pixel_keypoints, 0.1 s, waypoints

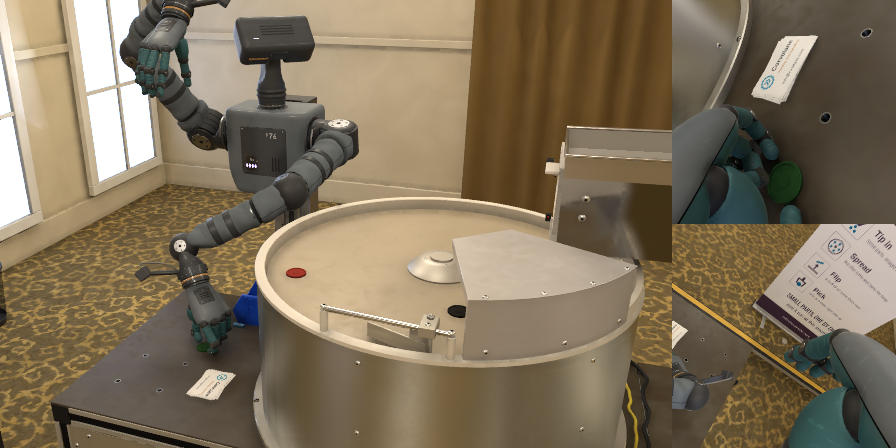R -339 -287 1360, 0 93 37, -32 35 -88, 96, tips 15 -12 123, 21 106 124, 4 106 125, -13 107 122, -28 104 102. L -276 266 1382, 0 93 36, -58 -29 76, 27, tips 16 -18 106, 16 -76 107, 6 -43 74, -10 -40 66, -22 -39 60. Camera 1611, 0 -93 -37

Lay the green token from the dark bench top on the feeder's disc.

R332204500352287500322300500 L365611500366680499373693503t501496500i500505500m500500499r500500500l500500500
